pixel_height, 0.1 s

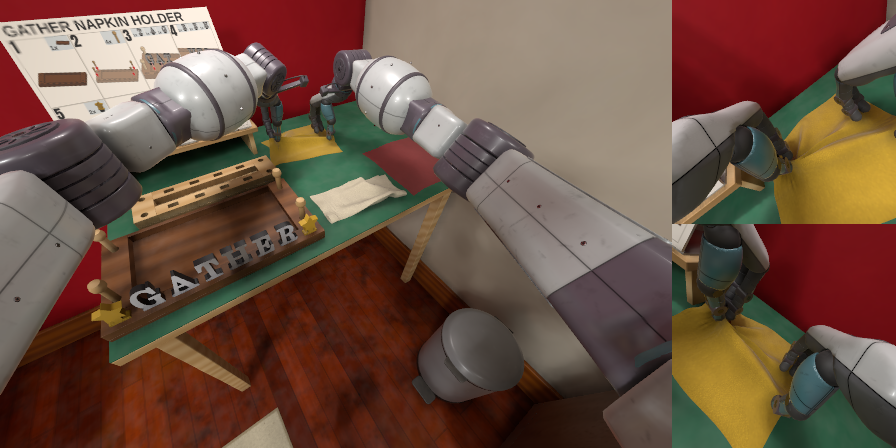R -44 427 830, -1 100 0, -62 -1 78, 46, tips 21 26 153, 30 92 155, 6 93 154. L -202 407 773, 0 100 0, 42 0 -91, 0, tips 20 -46 154, 29 -63 155, 6 -61 155. Base. Camera 458, 0 75 67, 100 0 0

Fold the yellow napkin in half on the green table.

R323132025500499500503t500497501i500502500m500500500 L275133052t502485495i500510496m501504497 B500500500
